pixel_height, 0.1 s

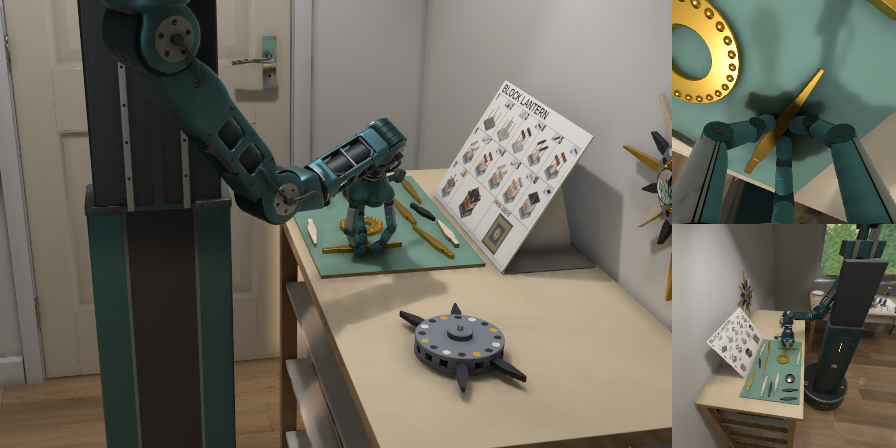R 76 719 1624, 0 100 0, 29 0 -96, 18, tips 0 -20 152, 13 8 152, -14 8 152. Base. Camera 742, 1 39 92, 100 -2 0

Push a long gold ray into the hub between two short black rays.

R366237037500500500485t500502499i499500500m502499499 B500500500
